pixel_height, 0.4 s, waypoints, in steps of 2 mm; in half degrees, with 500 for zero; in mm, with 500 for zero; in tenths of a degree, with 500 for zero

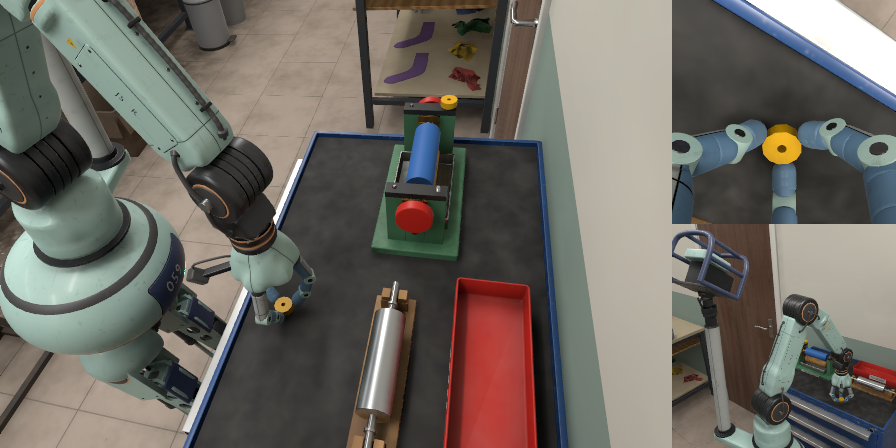R -153 590 388, 3 100 -1, 23 0 97, 27, tips 0 -23 147, 17 10 146, -19 11 147. Base. Camera 1572, -9 74 67, 99 12 0

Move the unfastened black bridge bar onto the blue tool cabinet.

R276286511500500501578t500459500i537521500m464521499 B500500500
